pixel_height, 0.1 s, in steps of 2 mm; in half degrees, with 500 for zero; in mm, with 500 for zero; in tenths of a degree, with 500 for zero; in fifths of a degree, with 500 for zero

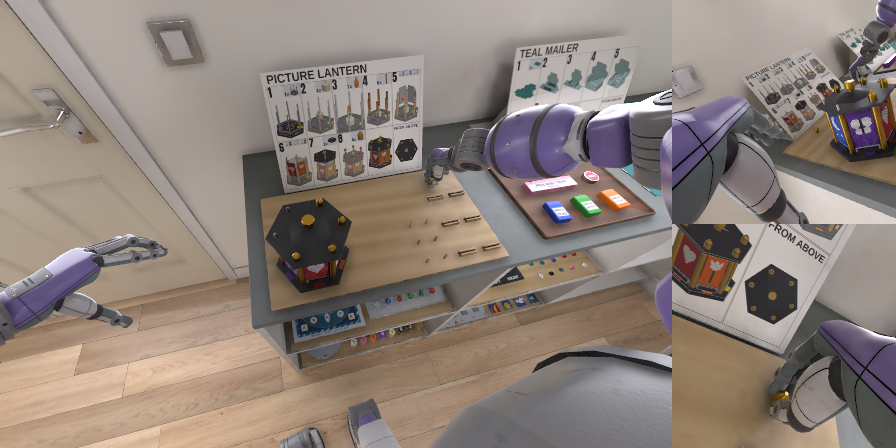R 272 553 540, 0 100 0, 3 0 100, 5, tips 15 37 124, 24 56 125, 6 58 125, -10 40 61. L -311 406 167, 38 88 27, -34 40 -85, 96, tips 15 12 123, 21 -106 124, 4 -106 125, -13 -107 122. Base. Head -21 55. Camera 1399, 0 82 58, 100 0 0

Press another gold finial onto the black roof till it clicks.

R431180423500500500495t502514495i498493497m499492496r500500498 B500500500
